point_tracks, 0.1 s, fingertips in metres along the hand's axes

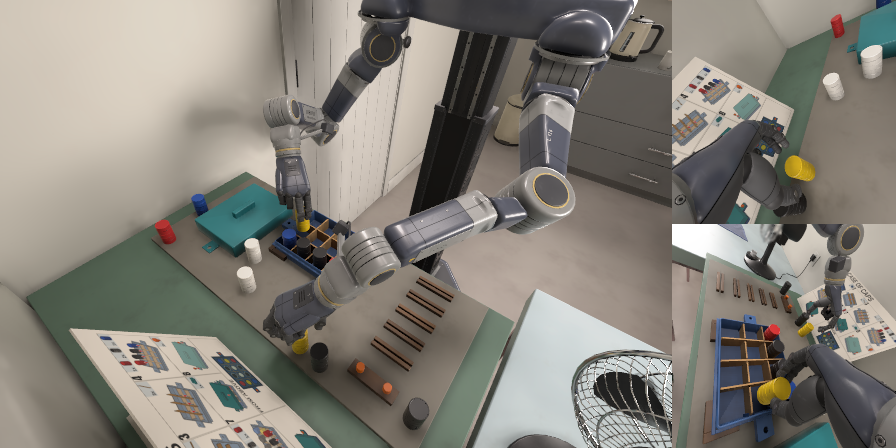R -86 -34 804, -2 72 69, 24 68 -69, 27, tips 15 26 124, 24 68 125, 6 68 125, -10 43 56, -22 42 51. L -69 194 604, -2 72 69, 99 -7 10, 55, tips 15 -11 124, 24 -81 125, 6 -81 126, -10 -41 65, -22 -39 59. Base. Camera 656, 2 -72 -70
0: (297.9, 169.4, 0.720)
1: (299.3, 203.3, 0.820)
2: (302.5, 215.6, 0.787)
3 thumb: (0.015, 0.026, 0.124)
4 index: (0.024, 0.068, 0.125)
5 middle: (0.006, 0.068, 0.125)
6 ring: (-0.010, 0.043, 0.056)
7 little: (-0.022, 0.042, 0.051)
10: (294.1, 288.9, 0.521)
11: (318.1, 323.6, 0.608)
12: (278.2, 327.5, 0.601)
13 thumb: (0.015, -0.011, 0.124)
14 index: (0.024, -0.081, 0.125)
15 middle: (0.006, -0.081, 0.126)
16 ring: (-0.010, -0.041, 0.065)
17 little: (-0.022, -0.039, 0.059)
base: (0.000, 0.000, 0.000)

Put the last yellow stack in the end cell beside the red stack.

0: (298.5, 173.1, 0.729)
1: (300.1, 208.2, 0.824)
2: (302.2, 216.5, 0.801)
3 thumb: (0.017, 0.042, 0.120)
4 index: (0.023, 0.059, 0.123)
5 middle: (0.006, 0.060, 0.122)
7 little: (-0.021, 0.042, 0.051)
10: (294.0, 293.8, 0.531)
11: (311.4, 327.8, 0.617)
12: (285.0, 330.4, 0.612)
13 thumb: (0.015, -0.025, 0.124)
14 index: (0.024, -0.069, 0.125)
15 middle: (0.006, -0.069, 0.125)
16 ring: (-0.010, -0.040, 0.065)
17 little: (-0.021, -0.039, 0.059)
